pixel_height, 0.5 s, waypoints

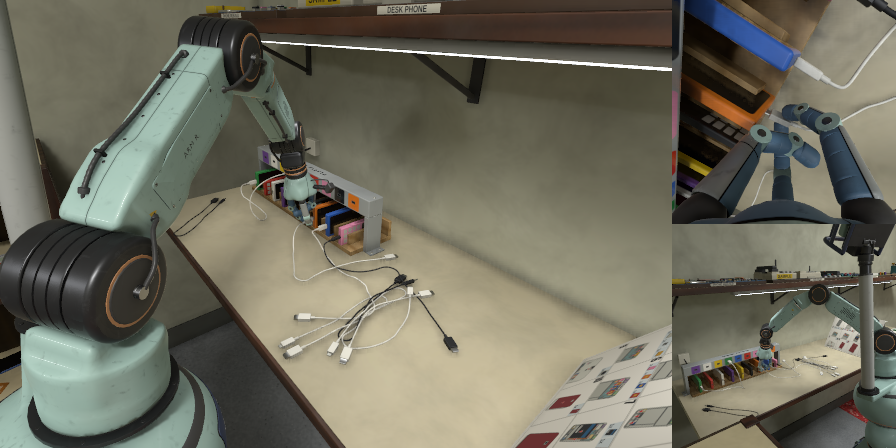R -77 487 957, 16 98 15, -78 22 -59, 16, tips 0 29 102, 9 1 146, -10 2 146. Base. Camera 536, 0 46 89, 100 -1 0

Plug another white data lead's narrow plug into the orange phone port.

R306219049488500501485t500500500i485497493m514498493 B500500500
